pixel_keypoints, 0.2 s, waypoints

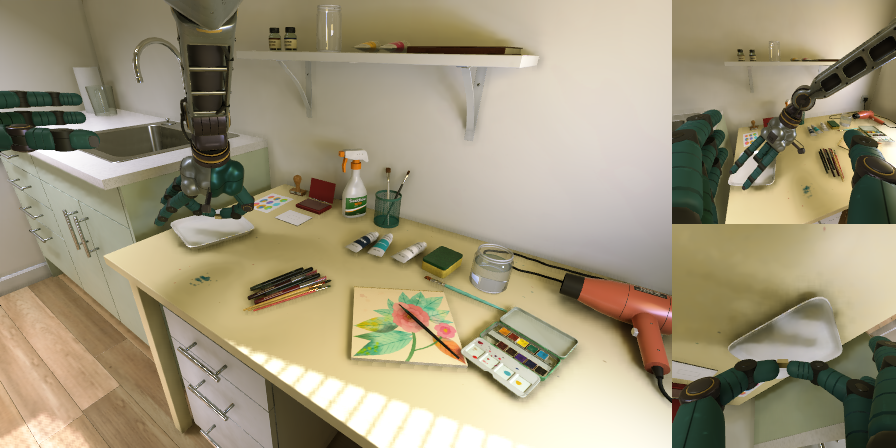R -342 -25 985, -22 57 79, -97 -7 -21, 10, tips 0 -22 208, 37 145 221, 0 17 210, -37 145 221. L -488 -181 639, 79 -18 59, 61 37 -70, 202, tips 0 120 232, 37 -117 234, 0 -117 234, -37 -117 234. Camera 492, 1 -89 -45

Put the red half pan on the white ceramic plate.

R374452519381490518374489520t500502499i500500500m500497499r500500500 L153356501245372500236341501i500500500m500500500r500500500
